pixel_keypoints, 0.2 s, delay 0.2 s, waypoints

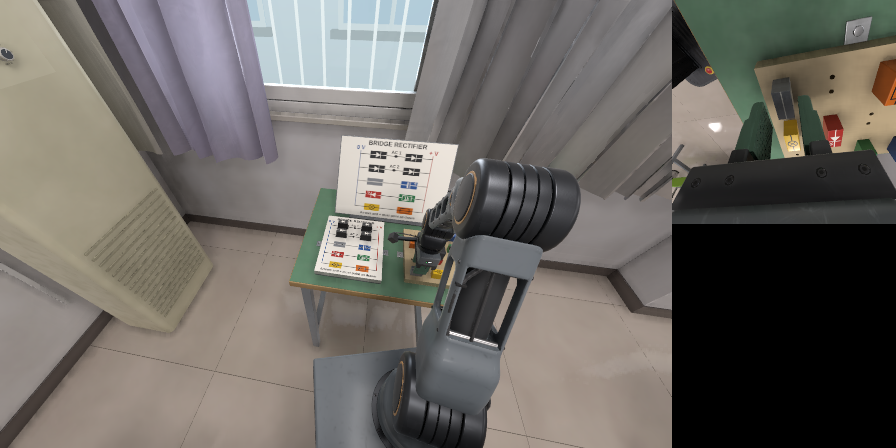R 262 129 752, 0 68 73, 17 -72 67, 30. Base. Camera 1529, 0 -68 -73

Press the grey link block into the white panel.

R592525505582571505582551504 B500500500
